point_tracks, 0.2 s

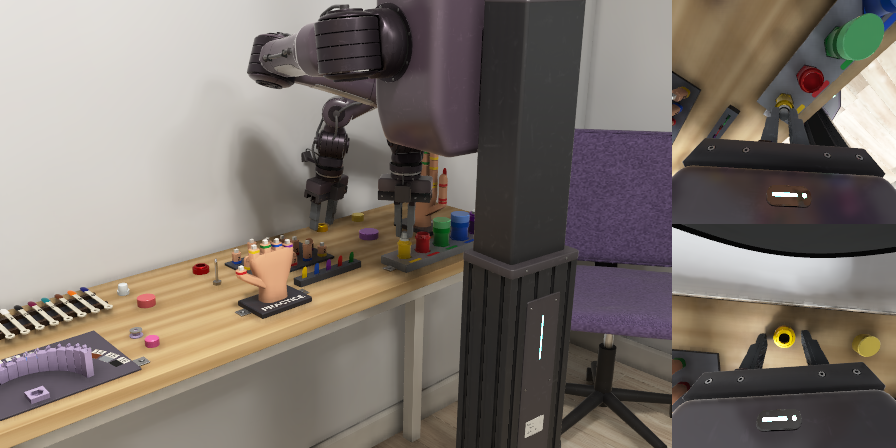R -35 -5 1865, -13 90 42, 63 -25 73, 49. L 149 15 1623, 1 95 31, 97 6 -23, 13. Base. Camera 1364, -1 -95 -31
0: (327.1, 176.5, 1.815)
1: (311.8, 224.4, 1.840)
2: (329.7, 217.6, 1.891)
10: (404.6, 176.4, 1.586)
11: (411.1, 230.4, 1.620)
12: (396.0, 229.4, 1.627)
base: (0.000, 0.000, 0.000)

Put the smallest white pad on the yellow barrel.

0: (327.0, 178.8, 1.818)
1: (311.7, 226.6, 1.843)
2: (329.5, 219.6, 1.894)
10: (404.8, 178.4, 1.587)
11: (410.6, 232.4, 1.622)
12: (396.7, 231.4, 1.628)
